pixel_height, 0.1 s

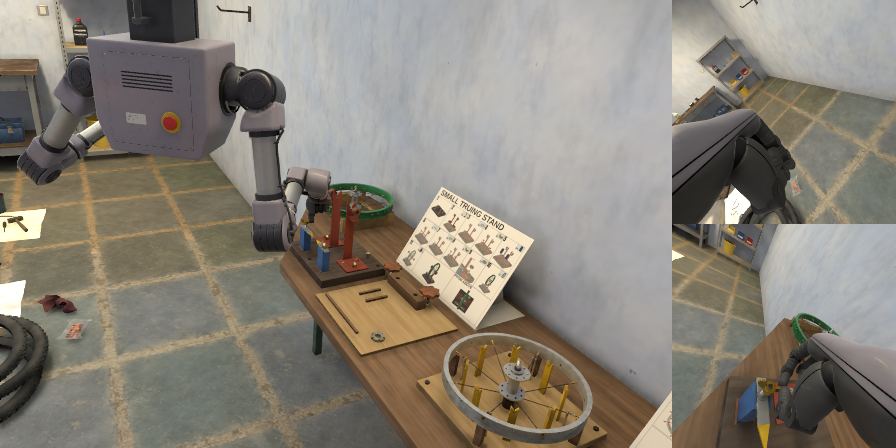R -40 736 1583, -6 100 6, 7 -5 100, 0, tips 15 38 108, 21 51 109, 5 45 63, -12 43 55, -28 40 51. L -710 588 1774, 0 100 0, 17 0 -99, 0, tips 21 -44 81, 20 -47 125, 5 -44 74, -11 -40 66, -27 -38 60. Base. Camera 871, 3 42 90, 100 -6 0

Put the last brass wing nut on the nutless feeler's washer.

R310220133500500500501t501507496i499493495m500500500r500499500l500500500 L127150282t500500500i500499500m500500500r500500500l500501500 B500500500
